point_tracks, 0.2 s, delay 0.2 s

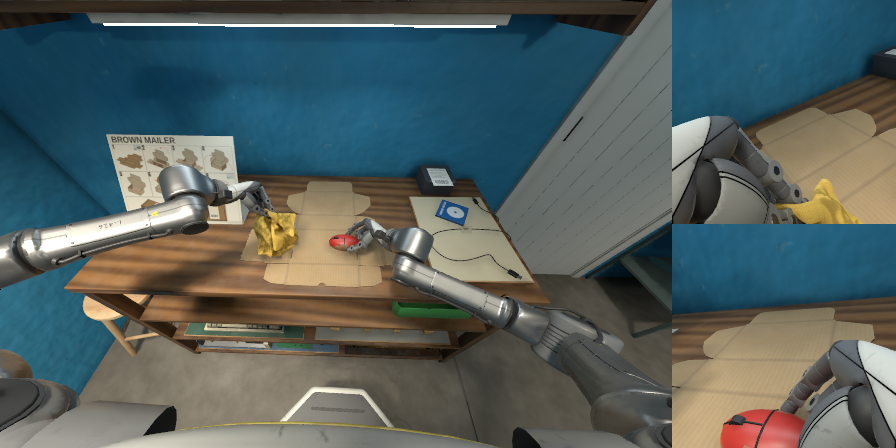R 44 57 737, -71 46 53, 3 -74 67, 27, tips 14 24 133, 17 86 136, 7 48 68, -11 47 60. L -199 -31 668, 42 64 64, -26 76 -60, 0, tips 18 -45 134, 29 -54 136, 5 -52 135, -11 -48 130. Base. Head 3 47. Camera 1430, 0 -68 -74
0: (378.1, 223.7, 0.673)
1: (348.5, 246.2, 0.721)
2: (348.4, 234.9, 0.753)
3: (0.014, 0.024, 0.133)
4: (0.017, 0.086, 0.136)
5: (0.007, 0.048, 0.068)
6: (-0.011, 0.047, 0.060)
10: (240.4, 181.9, 0.590)
11: (266.6, 215.0, 0.662)
12: (269.6, 210.1, 0.674)
13: (0.018, -0.045, 0.134)
14: (0.029, -0.054, 0.136)
15: (0.005, -0.052, 0.135)
16: (-0.011, -0.048, 0.130)
base: (0.000, 0.000, 0.000)
head: (0.046, 0.827)

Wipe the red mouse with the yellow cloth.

0: (377.5, 225.1, 0.676)
1: (348.2, 245.7, 0.729)
2: (348.1, 237.9, 0.751)
3: (0.021, 0.049, 0.127)
4: (0.019, 0.051, 0.128)
6: (-0.011, 0.046, 0.060)
10: (236.5, 180.5, 0.590)
11: (263.0, 213.9, 0.661)
12: (266.0, 209.0, 0.673)
13: (0.021, -0.076, 0.119)
14: (0.020, -0.035, 0.126)
15: (0.005, -0.042, 0.130)
16: (-0.011, -0.047, 0.129)
